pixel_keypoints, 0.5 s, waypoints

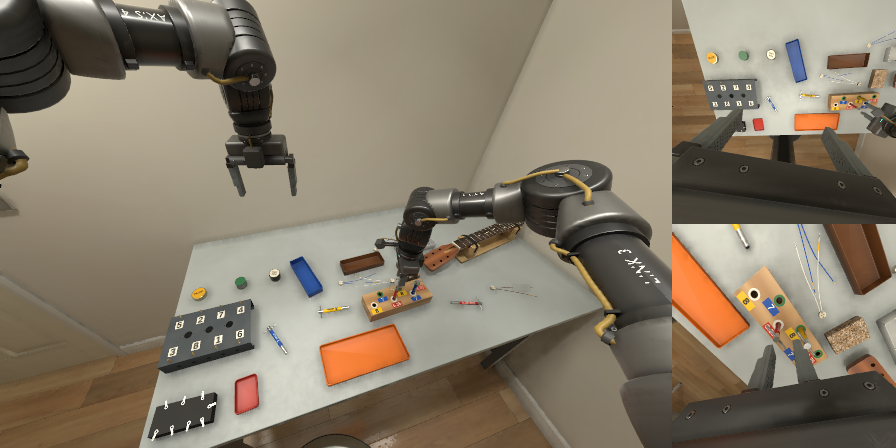R 210 175 724, 1 76 65, 9 -65 75, 25. L -159 -79 523, 0 76 65, 100 -1 2, 110. Base. Camera 758, 0 -76 -65

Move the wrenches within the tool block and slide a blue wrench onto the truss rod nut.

R569551500565595501558579499 L419371500 B500500500
